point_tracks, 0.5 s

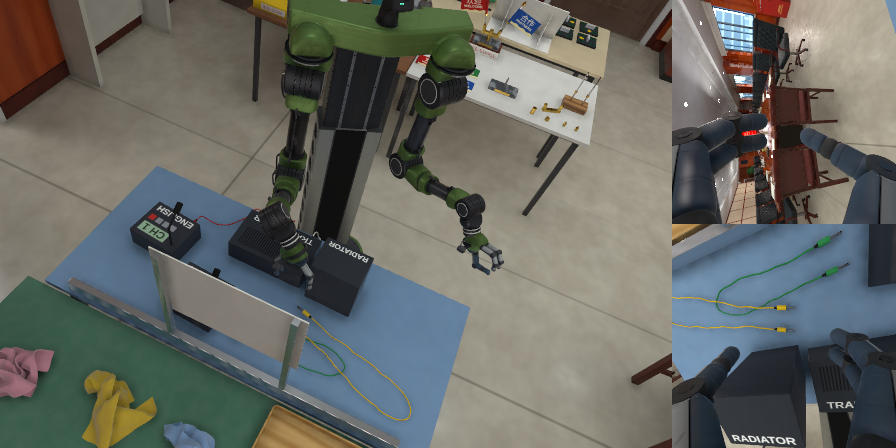R -134 171 1606, -7 73 68, -84 -40 36, 100, tips 0 -59 146, 12 58 147, -12 58 147. L 528 162 1699, 44 86 -24, -28 39 88, 32, tips 0 25 130, 12 -24 131, -12 -24 130. Base. Camera 1631, 16 -60 -78
0: (293.1, 250.5, 1.525)
1: (308.3, 285.2, 1.585)
2: (277.6, 268.6, 1.627)
3: (0.000, -0.059, 0.146)
4: (0.012, 0.058, 0.147)
5: (-0.012, 0.058, 0.147)
10: (474.0, 240.0, 1.728)
11: (488.0, 273.5, 1.722)
12: (496.5, 268.7, 1.676)
13: (0.000, 0.025, 0.130)
14: (0.012, -0.024, 0.131)
15: (-0.012, -0.024, 0.130)
base: (0.000, 0.000, 0.000)

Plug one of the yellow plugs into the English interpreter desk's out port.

0: (317.7, 276.0, 1.568)
1: (333.0, 298.2, 1.663)
2: (300.2, 283.5, 1.682)
4: (0.012, 0.057, 0.146)
5: (-0.012, 0.057, 0.147)
10: (474.1, 240.1, 1.728)
11: (488.0, 273.5, 1.722)
12: (496.6, 268.8, 1.676)
15: (-0.012, -0.024, 0.131)
